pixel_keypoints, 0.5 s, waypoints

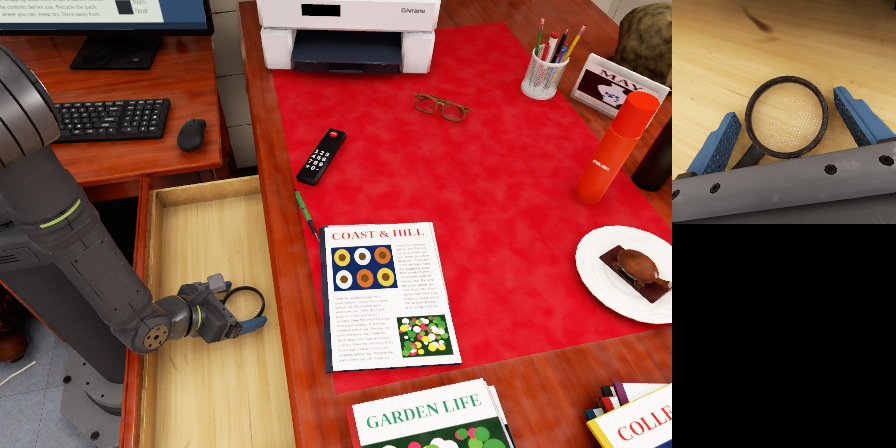R -183 156 928, 53 0 85, 71 55 -44, 100. Camera 838, -1 -62 -78

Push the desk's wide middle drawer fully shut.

R338600426383571425407610436
